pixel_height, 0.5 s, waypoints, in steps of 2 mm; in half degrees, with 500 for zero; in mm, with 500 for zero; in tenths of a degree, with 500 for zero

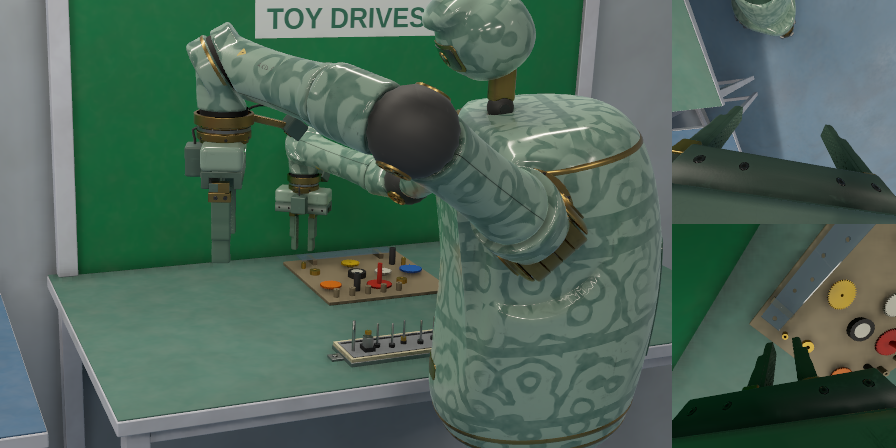R -49 688 2262, 1 100 0, 97 -1 -24, 24. L -122 385 1284, 0 100 0, 4 0 -100, 110. Base. Camera 1550, 1 27 96, 100 -3 0

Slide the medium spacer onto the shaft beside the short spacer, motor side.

R302247427500500500500 L225243578 B500500500
